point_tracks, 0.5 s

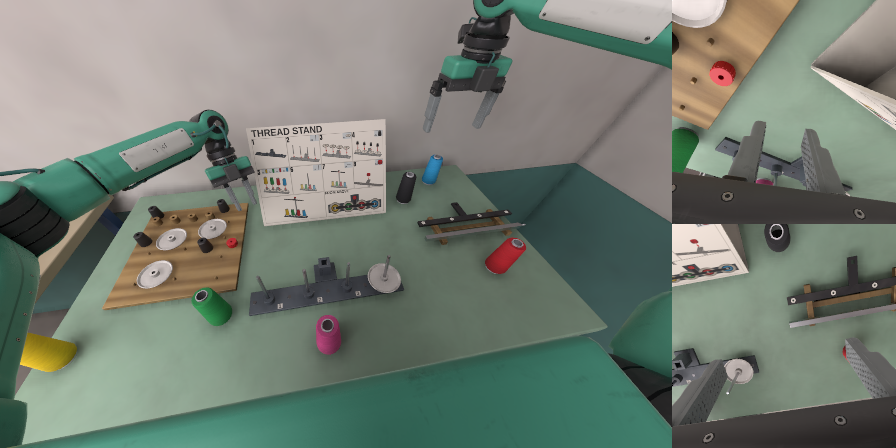R 261 -223 498, 0 67 74, 99 -12 11, 110. L -260 -60 647, 27 86 44, 81 -45 38, 34. Base. Camera 1321, 0 -67 -74
0: (477.9, 56.6, 0.409)
1: (424.8, 124.7, 0.491)
2: (479.2, 120.6, 0.505)
10: (224.9, 161.7, 0.595)
11: (253.7, 198.6, 0.657)
12: (235.8, 206.2, 0.637)
base: (0.000, 0.000, 0.000)

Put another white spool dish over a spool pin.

0: (477.7, 56.7, 0.410)
1: (424.7, 124.7, 0.492)
2: (479.1, 120.6, 0.506)
10: (187.2, 172.8, 0.626)
11: (218.5, 206.6, 0.690)
12: (200.6, 214.5, 0.668)
